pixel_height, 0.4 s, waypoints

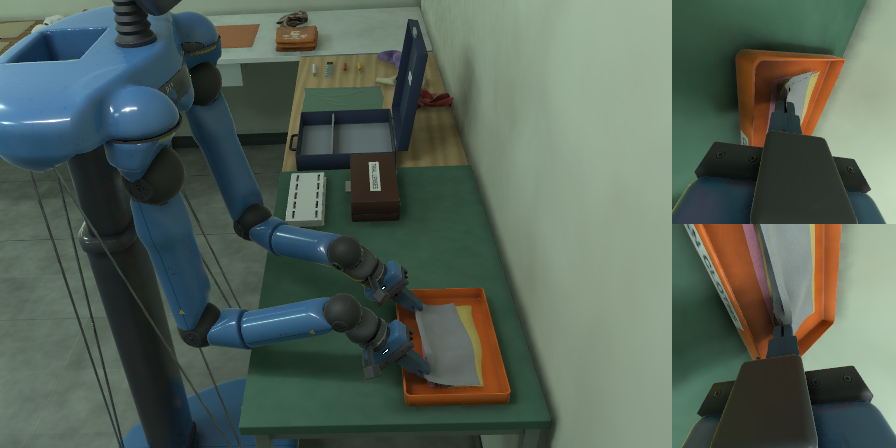R 130 1029 976, 71 70 -2, 70 -71 -2, 2. L 136 1028 1170, 71 71 -2, 71 -71 -2, 2. Base. Camera 1070, -3 56 83, 100 5 0

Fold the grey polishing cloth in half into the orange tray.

R420367041500501500513 L414305041500501500513 B500500500
